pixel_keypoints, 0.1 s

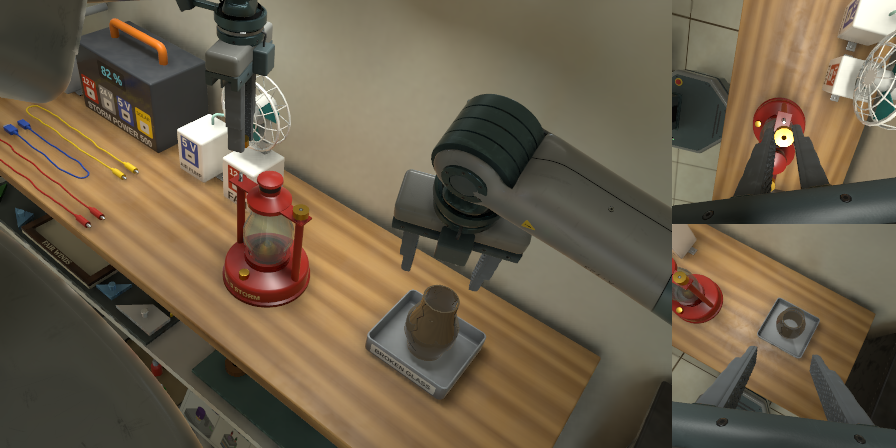R 127 53 711, 2 43 90, 95 28 -16, 72. L -147 -133 918, -11 74 67, 28 -62 73, 23. Camera 793, 11 -74 -67

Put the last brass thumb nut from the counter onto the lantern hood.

R621500500 L404276510407374500402385518
